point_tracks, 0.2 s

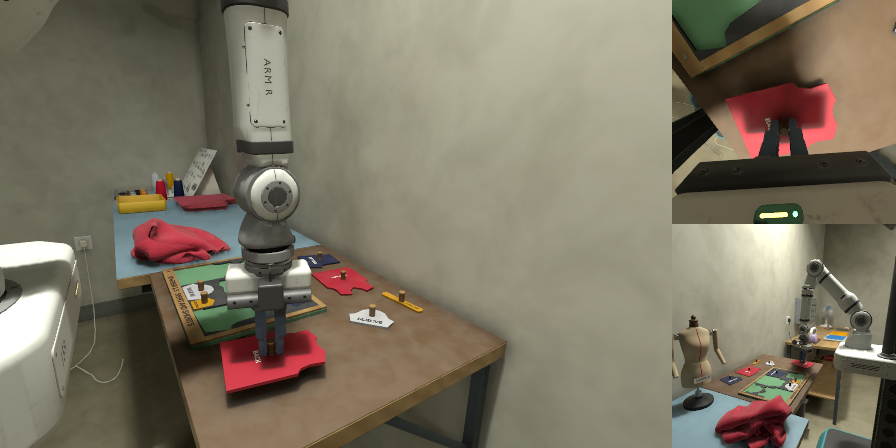R -94 175 493, -2 97 25, 97 -4 23, 12. Base. Camera 336, 2 -97 -24
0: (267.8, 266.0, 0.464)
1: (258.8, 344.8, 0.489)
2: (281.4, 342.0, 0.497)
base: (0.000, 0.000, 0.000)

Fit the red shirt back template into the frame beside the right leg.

0: (264.1, 241.9, 0.491)
1: (260.2, 316.3, 0.521)
2: (273.1, 317.1, 0.519)
